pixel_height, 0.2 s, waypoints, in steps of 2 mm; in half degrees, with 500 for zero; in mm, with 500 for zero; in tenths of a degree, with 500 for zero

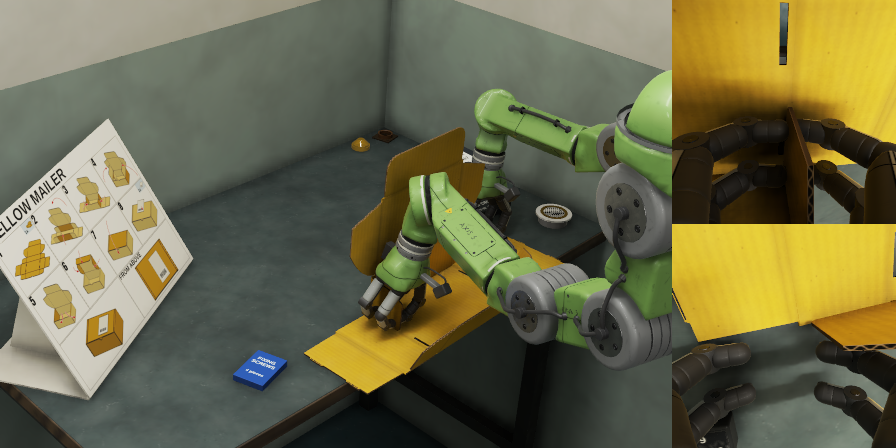R 299 1063 1797, -9 99 -9, -81 -13 -57, 47, tips 18 -32 130, 18 31 130, -18 32 131, -18 -31 131. L 120 1069 1517, -23 97 4, -69 -13 -71, 0, tips 19 11 129, 18 -4 127, -18 -5 123, -18 11 128. Base. Camera 1876, 2 50 86, 100 -3 0

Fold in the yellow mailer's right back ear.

R471235405500500499499i500500500m500500500r500499500 L384327396498500498500t500488492i500517489m500515495r500477487 B500500500
